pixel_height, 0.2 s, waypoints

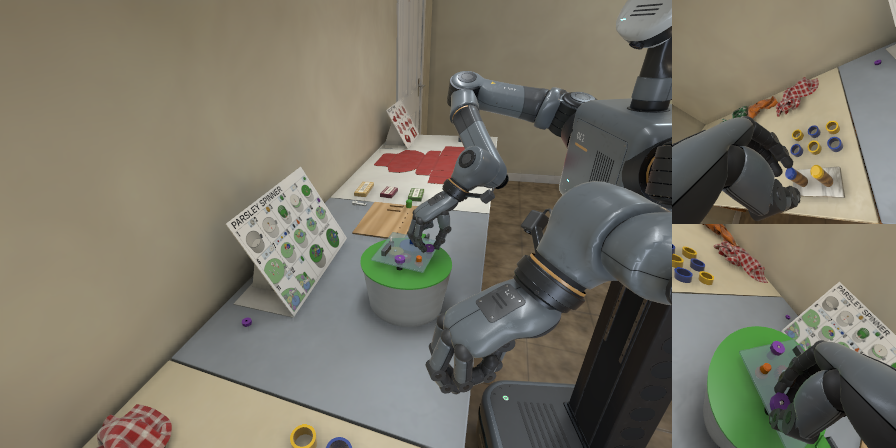R 199 490 779, 1 100 -1, -100 1 -3, 17, tips 16 30 123, 25 63 124, 6 63 124, -13 40 58. L 131 372 301, 1 100 1, 99 -1 12, 23, tips 16 -27 124, 25 -67 125, 6 -67 125, -13 -40 66. Base. Camera 662, -4 47 88, 100 7 0

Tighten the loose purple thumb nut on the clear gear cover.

R428244172501550500485t503519494i499493498m500492497r500501499 L466372289500500500500t500500500i500500500m500500500r500500499 B500500500
